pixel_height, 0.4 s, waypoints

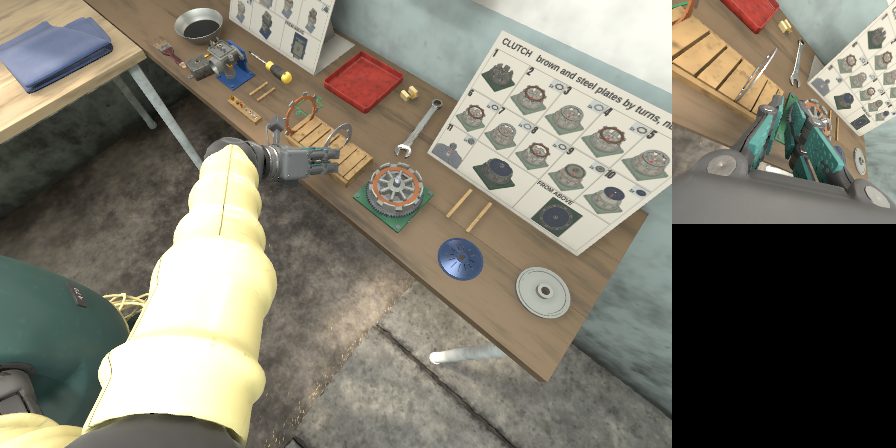R -29 570 423, 68 57 45, 72 -45 -53, 14. Base. Camera 691, -2 91 42, 100 2 0

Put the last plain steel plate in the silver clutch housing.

R313145121536513542500 B500500500
